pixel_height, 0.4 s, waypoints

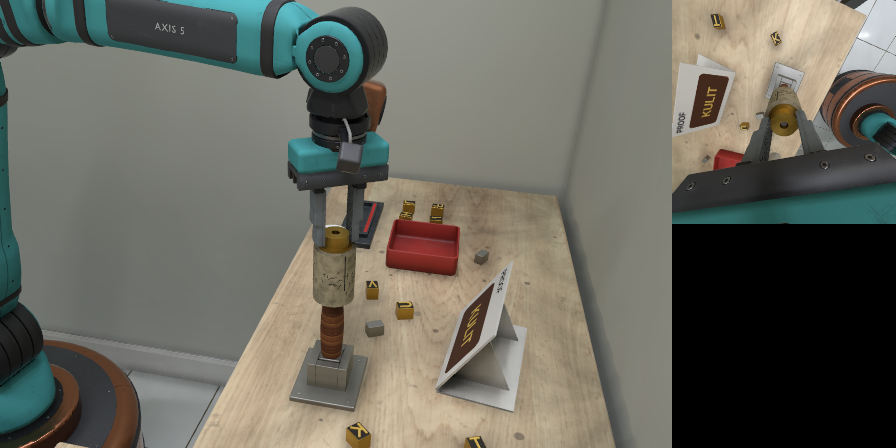R 12 377 703, 0 100 0, -94 0 -35, 33. Camera 614, 2 46 89, 100 -3 0

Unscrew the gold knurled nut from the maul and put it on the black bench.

R335231238500426500467
